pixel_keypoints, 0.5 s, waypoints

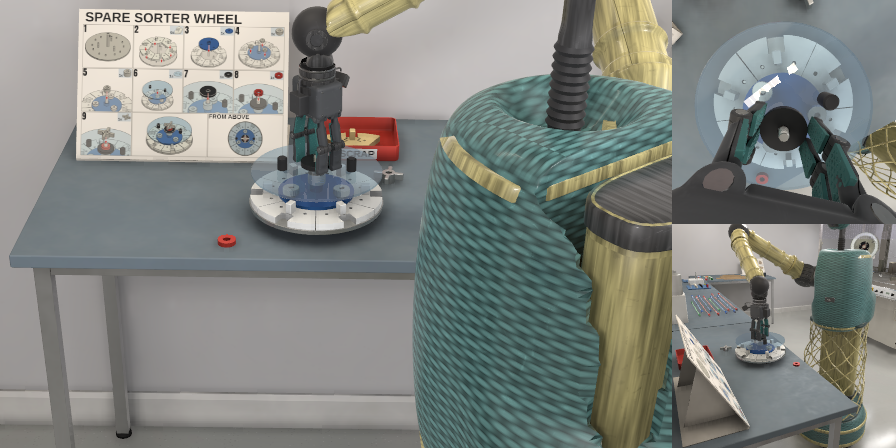R -34 -121 2001, -1 88 47, 60 38 -70, 55. Base. Camera 958, 2 -88 -47

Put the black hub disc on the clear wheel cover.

R480314503469397501491417504 B500500500
